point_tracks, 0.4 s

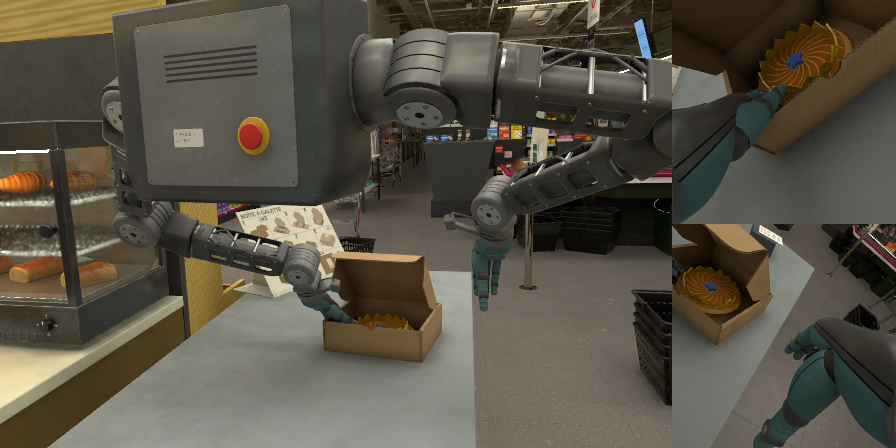R 286 143 1092, 0 99 12, 19 -12 97, 96, tips 15 -13 123, 21 106 124, 4 107 126, -12 106 122. L -21 280 1293, -4 100 5, -43 3 -90, 29, tips 56 -104 74, 27 -143 97, 4 -152 103, -18 -146 96. Base. Camera 1344, -4 -98 -17
0: (482.7, 235.5, 1.077)
1: (483.0, 304.0, 1.035)
2: (479.3, 289.3, 1.148)
3: (0.015, -0.013, 0.123)
4: (0.021, 0.106, 0.124)
5: (0.004, 0.107, 0.126)
6: (-0.012, 0.106, 0.122)
10: (327.8, 292.6, 1.287)
11: (321.2, 346.3, 1.271)
12: (330.6, 341.6, 1.315)
13: (0.056, -0.104, 0.074)
14: (0.027, -0.143, 0.097)
15: (0.004, -0.152, 0.103)
16: (-0.018, -0.146, 0.096)
base: (0.000, 0.000, 0.000)

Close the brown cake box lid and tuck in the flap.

0: (482.7, 235.7, 1.076)
1: (483.1, 304.2, 1.034)
2: (479.3, 289.5, 1.147)
3: (0.015, -0.012, 0.123)
5: (0.004, 0.106, 0.126)
6: (-0.012, 0.107, 0.122)
10: (332.3, 298.2, 1.253)
11: (329.2, 354.0, 1.233)
12: (334.3, 348.7, 1.280)
15: (-0.010, -0.153, 0.100)
16: (-0.003, -0.142, 0.100)
